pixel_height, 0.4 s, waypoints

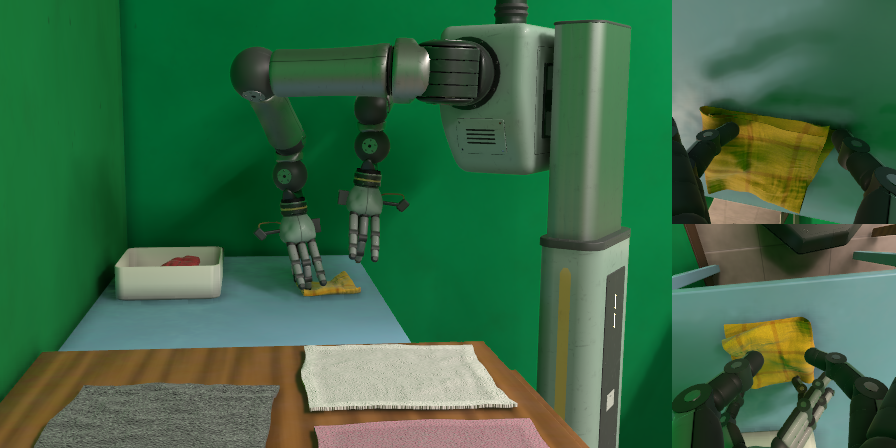R 47 339 1807, -13 99 -2, 9 -1 -100, 37, tips 0 -28 145, 23 103 129, 0 27 146, -23 103 129. L -72 405 1831, 12 99 -3, -26 6 96, 85, tips 0 54 145, 23 -99 133, 0 -49 146, -23 -99 132. Base. Camera 425, 0 15 99, 100 0 0

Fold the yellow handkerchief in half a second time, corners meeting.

R356252085500500501501t500499500m500500500r500500500 L301278021492501498505t500505499i500496496m500499500r500497497 B500500499
